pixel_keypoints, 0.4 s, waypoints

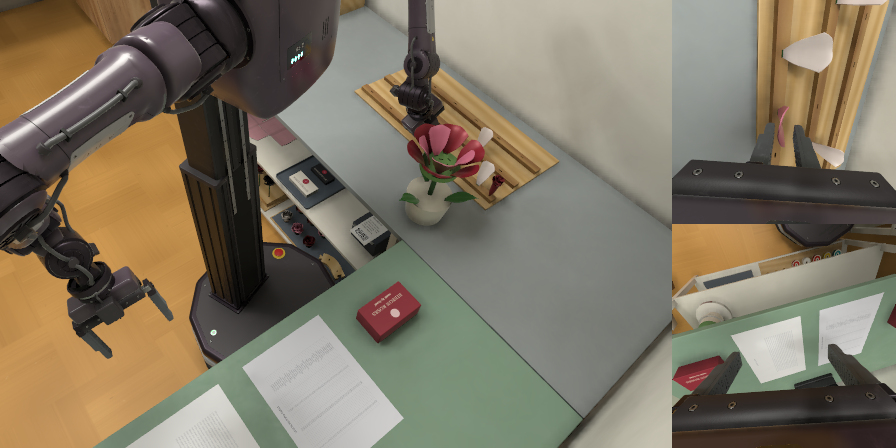R -360 195 893, 29 72 63, 83 -51 21, 110. L 270 -271 1430, 35 26 90, 72 -69 -8, 23. Base. Camera 1822, 8 -58 -81

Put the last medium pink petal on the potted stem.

R263595501268688501334628501 L584335515598355514587371514 B500500499
